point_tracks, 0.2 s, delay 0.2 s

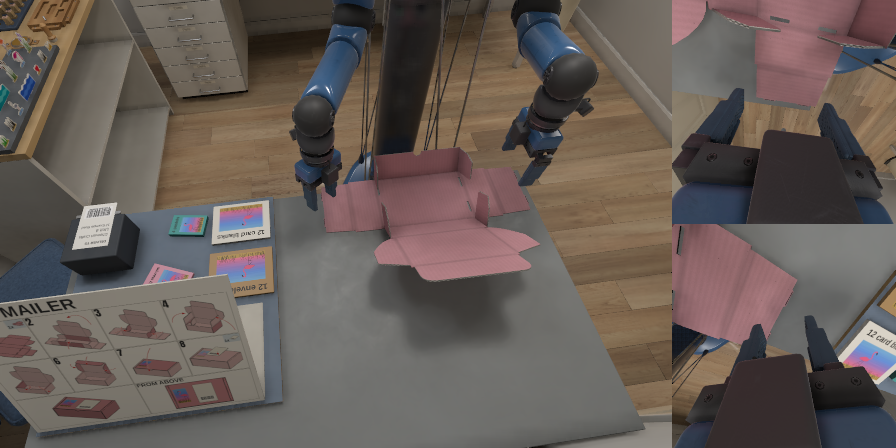R -34 -63 834, 3 62 79, -70 57 -42, 50. L 410 -138 797, 5 51 86, -11 -85 51, 94. Base. Camera 761, -2 -50 -86
0: (316.8, 157.6, 0.740)
1: (331.0, 188.5, 0.849)
2: (309.6, 204.6, 0.820)
10: (541.4, 121.6, 0.694)
11: (508.1, 143.1, 0.826)
12: (526.7, 181.7, 0.768)
base: (0.000, 0.000, 0.000)

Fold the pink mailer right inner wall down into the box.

0: (316.8, 160.9, 0.742)
1: (335.3, 196.2, 0.841)
2: (306.5, 202.4, 0.832)
10: (520.8, 134.9, 0.695)
11: (489.6, 149.6, 0.828)
12: (504.7, 191.1, 0.778)
